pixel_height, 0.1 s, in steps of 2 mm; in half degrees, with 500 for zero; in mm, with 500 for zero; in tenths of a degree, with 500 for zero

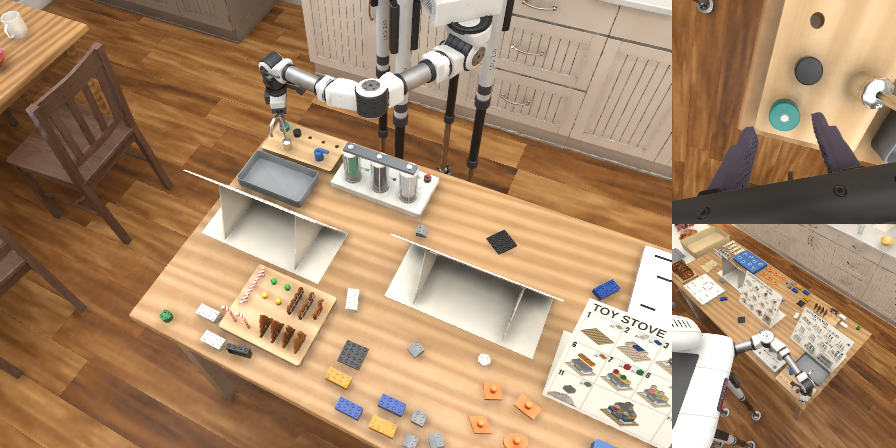R -286 1335 1361, -1 100 0, 4 0 -100, 54. Base. Camera 2249, -6 82 56, 100 8 0

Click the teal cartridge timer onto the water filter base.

R283121447 B500500500
